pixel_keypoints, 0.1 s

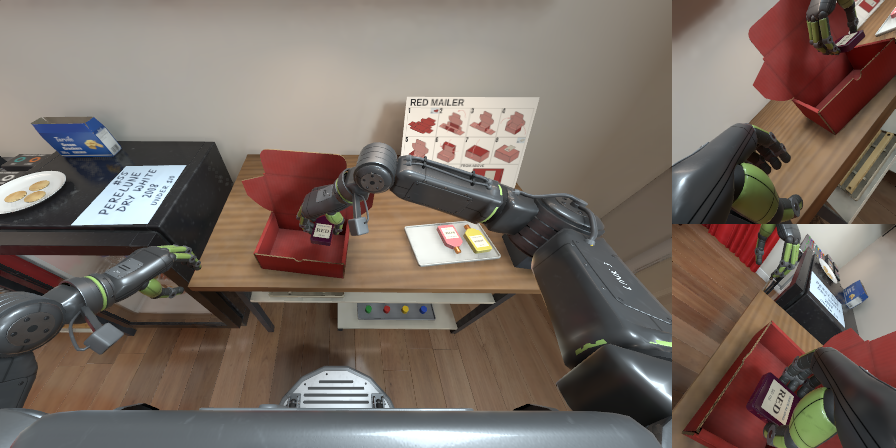R -32 13 546, 4 53 85, -99 -10 10, 45, tips 15 15 124, 21 76 125, 4 76 125, -13 75 121, -27 72 109. L -325 116 491, 10 41 91, -36 86 -35, 40, tips 14 -20 124, 21 -75 125, 4 -75 125, -13 -75 122, -28 -77 109. Base. Head 0 50. Camera 1378, 0 -64 -77

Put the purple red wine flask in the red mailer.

R454456521475505518454501515t500514498i500492499m500495499r500498500l500500500 L301558500341600498359557502t500500500i500500500m500500500r500500499l500501499
